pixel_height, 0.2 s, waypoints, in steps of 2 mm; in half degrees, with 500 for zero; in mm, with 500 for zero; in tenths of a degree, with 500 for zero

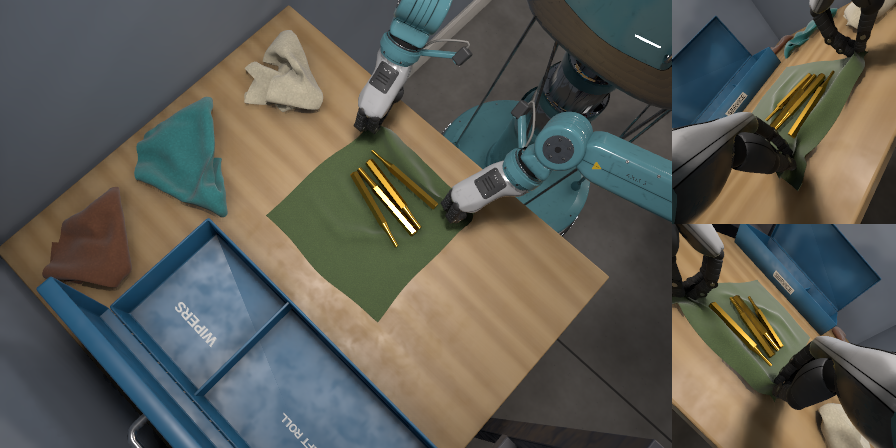R 79 888 458, 0 100 1, -63 1 -78, 0, tips 14 43 123, 19 55 125, 4 52 124. L 222 908 308, 1 100 1, 90 -1 44, 0, tips 17 -46 125, 21 -61 124, 4 -52 126. Base. Camera 1773, 1 96 29, 100 -1 0

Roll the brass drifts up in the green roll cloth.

R376121442500500500501t505528486i501479490m501492496 L462206432t500484494i500507498m501508497 B500500500
